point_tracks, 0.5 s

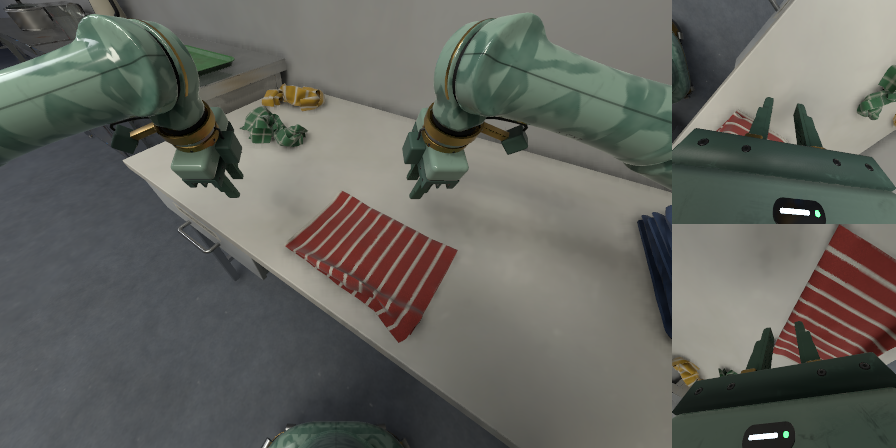R 147 -74 416, 0 38 92, 0 92 -38, 30. L -191 -77 419, 1 38 93, 1 -93 38, 30. Base. Head 0 50. Camera 1195, 0 -64 -77
0: (443.4, 134.8, 0.305)
1: (412.4, 171.7, 0.426)
2: (416.2, 194.9, 0.406)
10: (195.5, 134.1, 0.308)
11: (235.4, 170.7, 0.428)
12: (230.6, 193.7, 0.409)
base: (0.000, 0.000, 0.000)
head: (-0.001, 0.872)

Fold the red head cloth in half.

0: (421.5, 125.3, 0.325)
1: (394.5, 167.3, 0.444)
2: (406.6, 191.2, 0.417)
10: (210.1, 134.1, 0.309)
11: (241.7, 174.7, 0.429)
12: (243.7, 200.1, 0.401)
